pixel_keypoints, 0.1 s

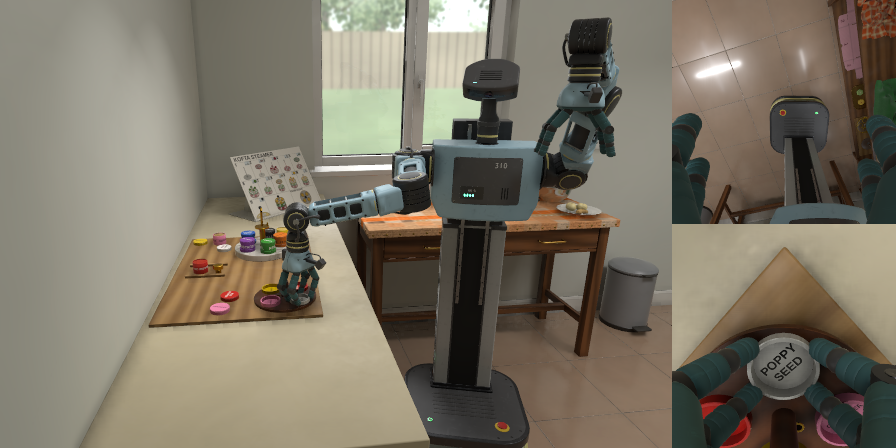R -99 194 1293, 0 95 30, -62 24 -75, 33, tips 20 -24 129, 19 25 131, -19 23 131, -19 -24 131. L 500 -158 1009, 1 95 30, -99 -4 16, 112, tips 19 66 131, 19 -66 131, -19 -66 131, -19 66 131. Base. Camera 605, 0 -95 -30

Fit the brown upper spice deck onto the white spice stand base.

R460520493466579490457586497t499538479i500448460m500449460r500552459 L743298500 B500500500
